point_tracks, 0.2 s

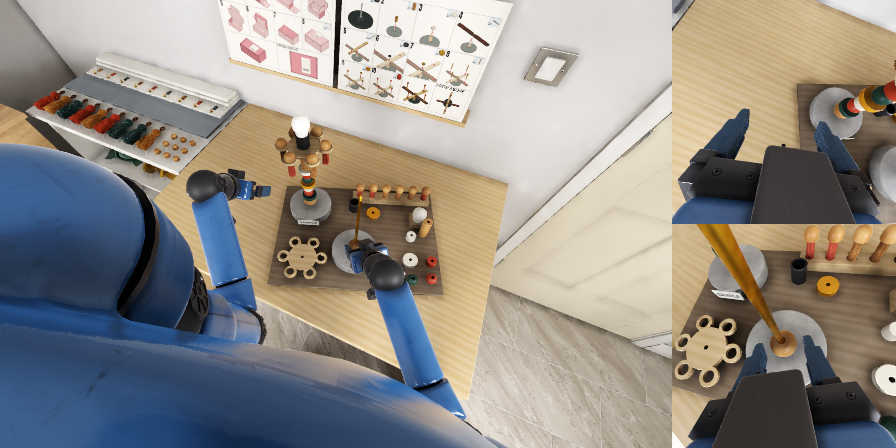R 65 68 841, -20 -20 96, 96 -24 16, 54. L -251 -108 849, 15 -12 98, 97 21 -13, 94. Base. Camera 830, 0 -53 -85
0: (370.4, 259.4, 0.726)
1: (345.1, 249.6, 0.835)
2: (369.0, 243.2, 0.847)
10: (228.9, 186.3, 0.732)
11: (268.1, 190.3, 0.842)
12: (232.0, 182.9, 0.857)
base: (0.000, 0.000, 0.000)

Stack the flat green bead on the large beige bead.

0: (378.8, 267.7, 0.698)
1: (353.4, 255.0, 0.810)
2: (378.4, 249.9, 0.818)
10: (228.9, 186.4, 0.731)
11: (268.1, 190.3, 0.842)
12: (232.0, 182.9, 0.856)
